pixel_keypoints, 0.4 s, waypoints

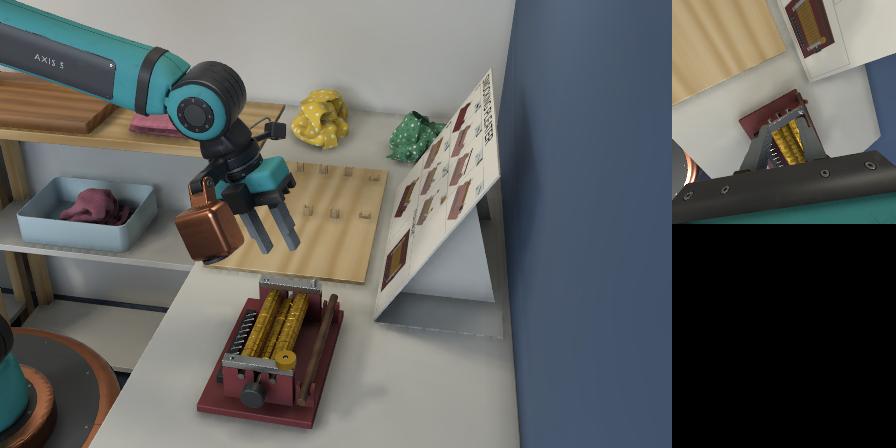R -81 25 1021, 37 82 44, 86 -12 -50, 36. Camera 688, 2 -85 -52

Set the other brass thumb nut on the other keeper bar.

R397363626419464616450442636
